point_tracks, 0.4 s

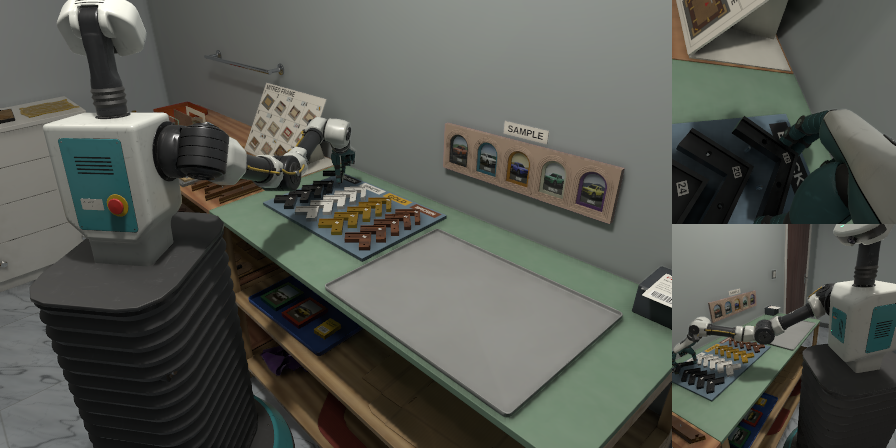R 14 -172 1790, 6 87 50, 10 -50 86, 69, tips 16 6 125, 24 89 125, 7 90 125, -10 43 56, -22 42 51. Base. Camera 754, -6 -88 -47
0: (337.1, 141.3, 1.731)
1: (337.7, 179.2, 1.752)
2: (340.2, 168.6, 1.828)
3: (0.016, 0.006, 0.125)
4: (0.024, 0.089, 0.125)
5: (0.007, 0.090, 0.125)
6: (-0.010, 0.043, 0.056)
7: (-0.022, 0.042, 0.051)
base: (0.000, 0.000, 0.000)

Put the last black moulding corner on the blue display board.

0: (337.1, 142.4, 1.733)
1: (338.1, 179.3, 1.761)
2: (340.2, 170.4, 1.824)
3: (0.018, 0.042, 0.119)
4: (0.023, 0.070, 0.124)
5: (0.006, 0.071, 0.122)
6: (-0.010, 0.044, 0.056)
7: (-0.021, 0.041, 0.052)
